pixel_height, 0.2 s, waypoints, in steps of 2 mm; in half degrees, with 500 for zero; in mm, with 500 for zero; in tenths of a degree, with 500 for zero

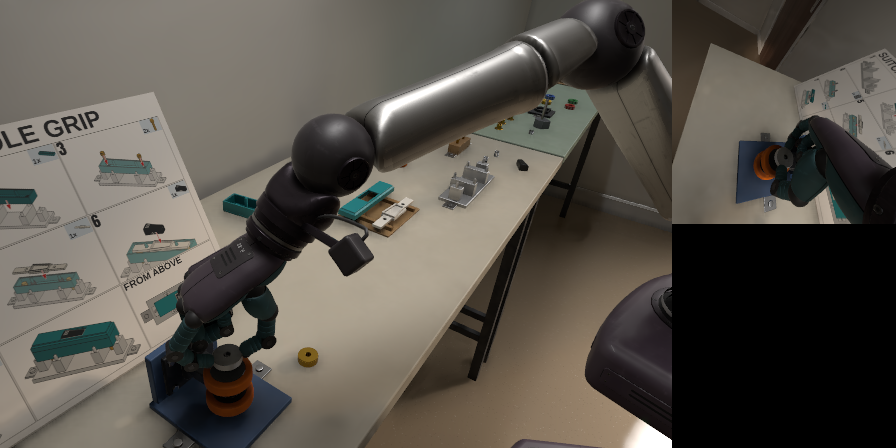R -87 387 355, 0 100 0, -90 0 -43, 14, tips 17 27 106, 17 67 108, 6 45 63, -10 43 56, -22 42 51. Base. Camera 1263, 3 52 85, 100 -7 0

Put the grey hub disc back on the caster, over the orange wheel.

R227365435500500500486t500505498i501494497m500499501r500500500l500500500 B500500500
